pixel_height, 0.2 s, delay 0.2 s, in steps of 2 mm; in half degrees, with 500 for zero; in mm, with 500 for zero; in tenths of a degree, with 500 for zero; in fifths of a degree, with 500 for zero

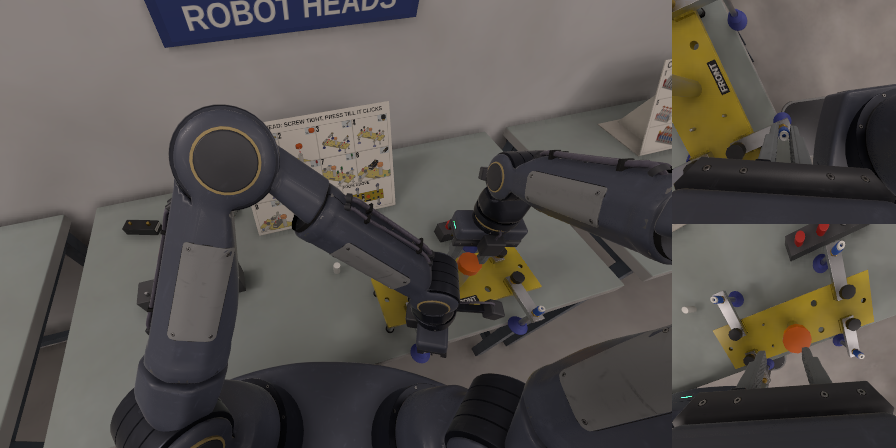R 259 530 307, 0 100 0, 100 0 -2, 50. L 190 613 174, 24 97 -6, -24 0 -97, 15. Base. Head 1 54. Camera 1596, 0 81 59, 100 0 0

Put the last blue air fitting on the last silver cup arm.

R466256533500500500500 L432337490500500500485 B500500500
